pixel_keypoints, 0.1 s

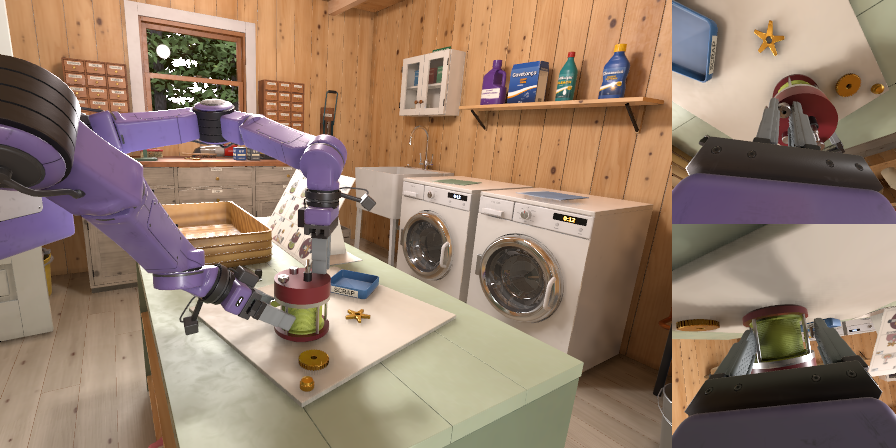R -116 170 741, 68 47 57, -54 -22 82, 80. L -30 82 764, -4 97 23, -18 22 -96, 18. Base. Camera 394, 4 -97 -23

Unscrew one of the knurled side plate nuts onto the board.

R389595500450643506431615495 L486471500486561513481557487 B500500500
